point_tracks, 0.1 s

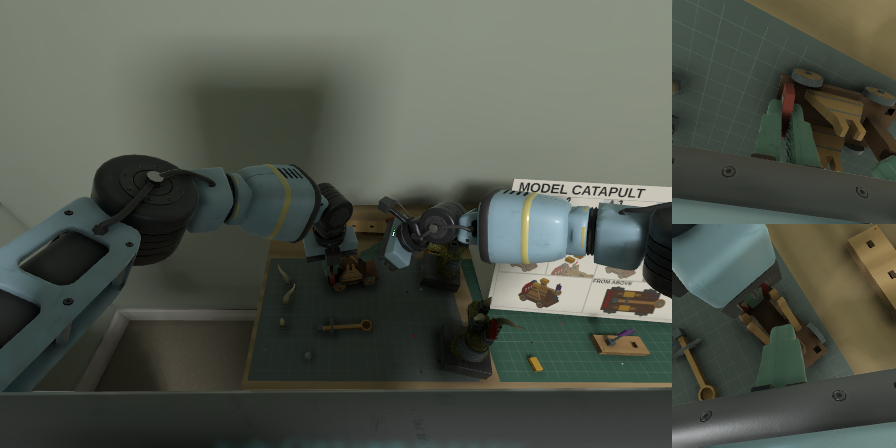R 71 74 696, -61 37 70, 32 -69 65, 0. L -12 110 719, 0 69 72, 98 -15 14, 7. Base. Camera 643, 0 -68 -73
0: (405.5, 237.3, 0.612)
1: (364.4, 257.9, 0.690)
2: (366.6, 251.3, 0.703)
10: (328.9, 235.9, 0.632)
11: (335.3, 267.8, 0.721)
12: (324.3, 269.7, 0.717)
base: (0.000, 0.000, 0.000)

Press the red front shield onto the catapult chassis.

0: (405.6, 236.5, 0.614)
1: (364.5, 257.3, 0.691)
2: (366.8, 250.4, 0.705)
10: (329.1, 239.5, 0.641)
11: (334.0, 270.8, 0.729)
12: (325.8, 272.2, 0.726)
